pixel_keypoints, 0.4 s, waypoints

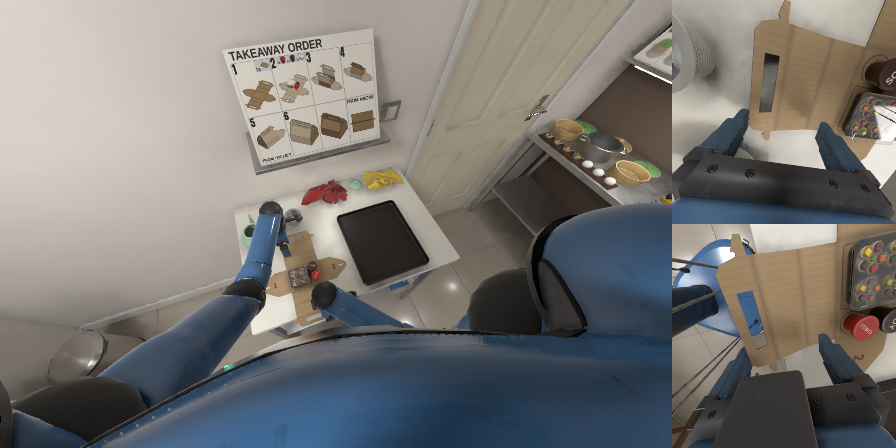R -39 295 829, -3 43 90, -32 -86 40, 94. L -218 86 952, 2 57 82, 32 77 -55, 94. Base. Camera 906, 0 -52 -85

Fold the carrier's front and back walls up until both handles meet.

R486601466490631474481584471 L439501464451546452446514467 B500500500
